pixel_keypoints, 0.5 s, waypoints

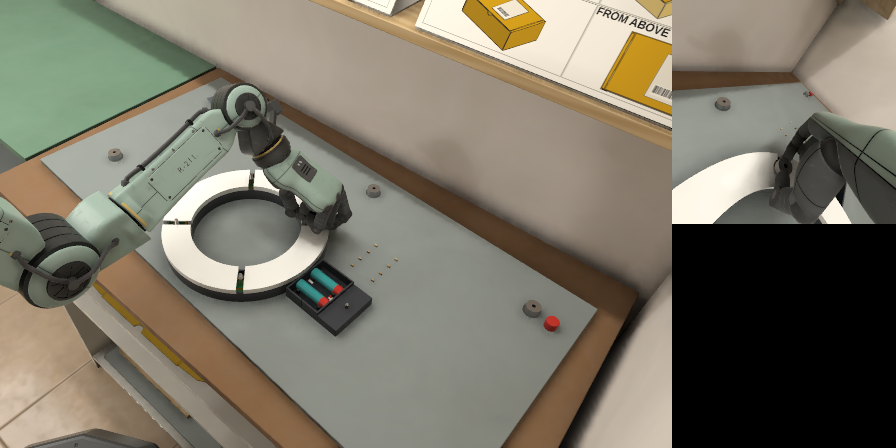R -38 1 971, -5 69 73, 93 29 -21, 9, tips 22 36 128, 24 74 130, 8 54 76, -14 51 68. Base. Camera 1510, 5 -69 -72

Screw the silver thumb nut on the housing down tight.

R479424502474493504480503499t501508496i502491496m500500500r500500500
